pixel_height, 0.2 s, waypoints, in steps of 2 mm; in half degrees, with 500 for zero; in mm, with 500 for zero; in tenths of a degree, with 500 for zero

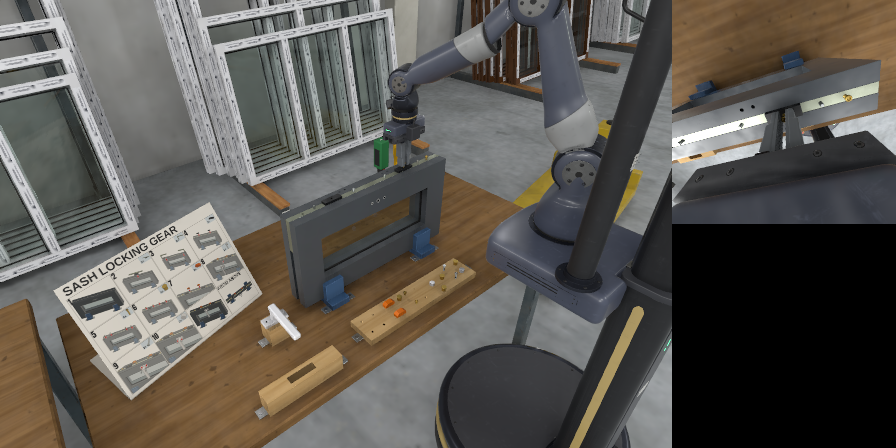R 155 573 1112, 1 100 0, 80 0 60, 8. Base. Camera 1629, -3 57 82, 100 6 0

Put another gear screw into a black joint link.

R402161527500500500492 B500500500
